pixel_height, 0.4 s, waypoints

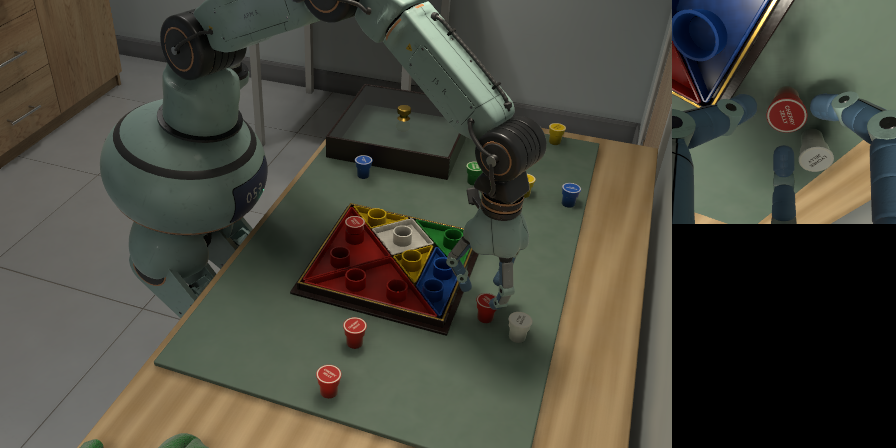R 236 784 900, -1 100 0, 96 1 -27, 46, tips 0 -31 147, 27 15 147, -27 15 147. Base. Camera 857, 0 59 81, 100 0 0

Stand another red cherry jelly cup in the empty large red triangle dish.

R488291066500501499500t500500500i500501500m500500500
